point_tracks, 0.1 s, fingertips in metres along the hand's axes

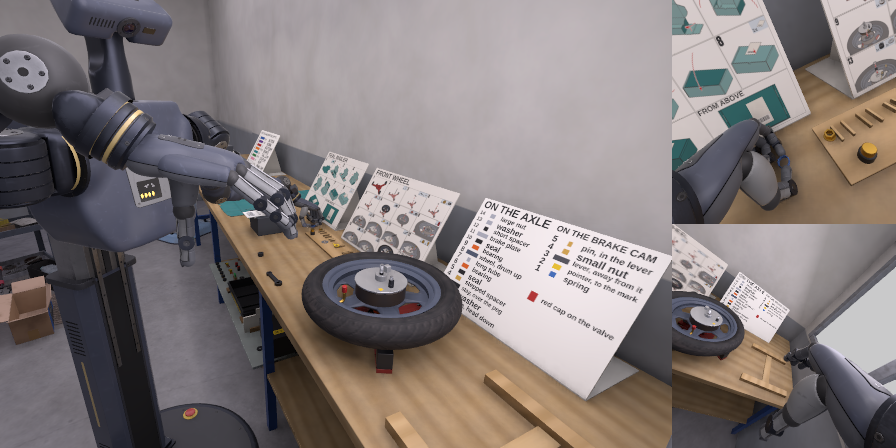R -112 17 411, 23 89 39, 93 -32 18, 96, tips 15 -11 124, 21 103 125, 4 105 126, -13 105 122, -28 103 103. L -94 17 1517, 13 99 7, -91 15 -39, 7, tips 18 -29 106, 18 -60 108, 6 -43 74, -10 -41 65, -22 -39 59. Base. Camera 523, 2 -94 -34
0: (196.3, 133.9, 0.363)
1: (185.3, 255.2, 0.400)
2: (285.3, 221.9, 0.421)
3 thumb: (0.015, -0.011, 0.124)
4 index: (0.021, 0.103, 0.125)
5 middle: (0.004, 0.105, 0.126)
6 ring: (-0.013, 0.105, 0.122)
7 little: (-0.028, 0.103, 0.103)
10: (308.7, 198.6, 1.509)
11: (309.5, 227.4, 1.512)
12: (315.6, 226.5, 1.523)
13 thumb: (0.018, -0.029, 0.106)
14 index: (0.018, -0.060, 0.108)
15 middle: (0.006, -0.043, 0.074)
16 ring: (-0.010, -0.041, 0.065)
17 little: (-0.022, -0.039, 0.059)
base: (0.000, 0.000, 0.000)

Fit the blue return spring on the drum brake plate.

0: (197.6, 133.8, 0.364)
1: (186.4, 254.8, 0.401)
2: (286.2, 221.6, 0.422)
3 thumb: (0.015, -0.011, 0.123)
4 index: (0.021, 0.105, 0.125)
6 ring: (-0.013, 0.106, 0.122)
7 little: (-0.027, 0.103, 0.103)
10: (308.8, 199.4, 1.510)
11: (310.5, 228.1, 1.515)
12: (314.9, 227.4, 1.522)
13 thumb: (0.018, -0.032, 0.104)
14 index: (0.019, -0.056, 0.106)
15 middle: (0.006, -0.043, 0.071)
16 ring: (-0.010, -0.041, 0.063)
17 little: (-0.021, -0.039, 0.057)
